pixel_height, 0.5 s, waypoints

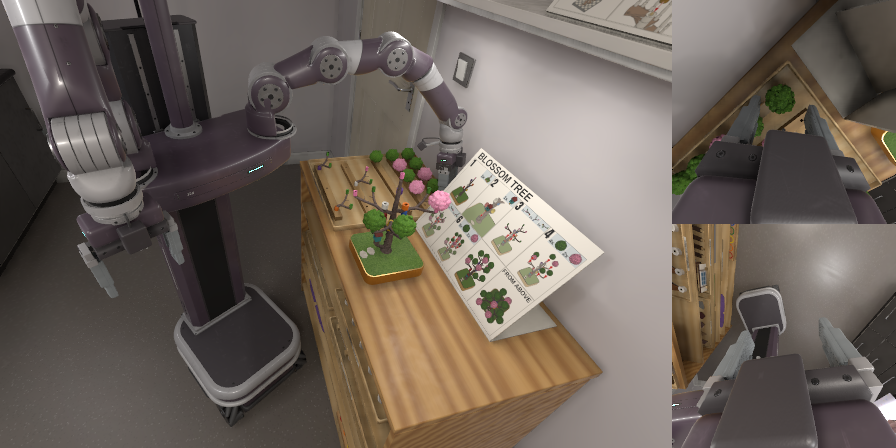R -281 432 374, 0 100 0, -71 0 -70, 94. L 403 608 939, 16 98 -13, -59 -1 -81, 64. Base. Camera 701, 4 65 76, 100 -6 0

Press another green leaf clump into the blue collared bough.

R144269268 L447188080501499498500
